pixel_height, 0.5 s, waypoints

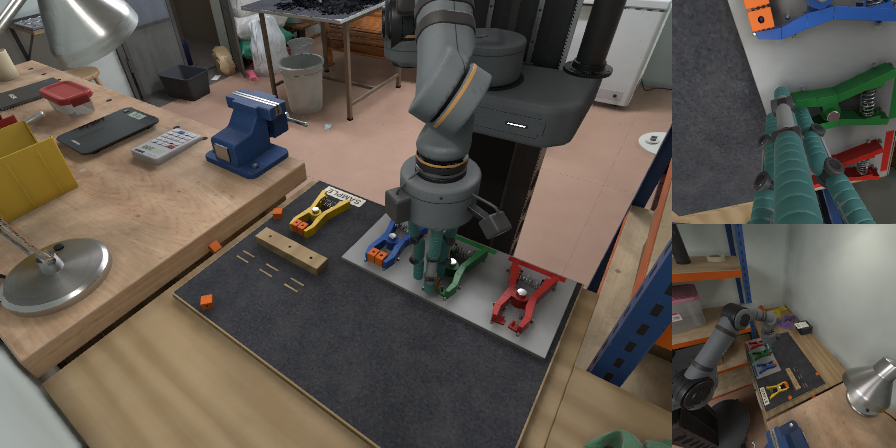R 115 486 431, 1 100 -1, 13 1 99, 21. Base. Camera 529, -4 65 76, 100 7 0

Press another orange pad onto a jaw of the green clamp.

R428275043501500501515 B500500500
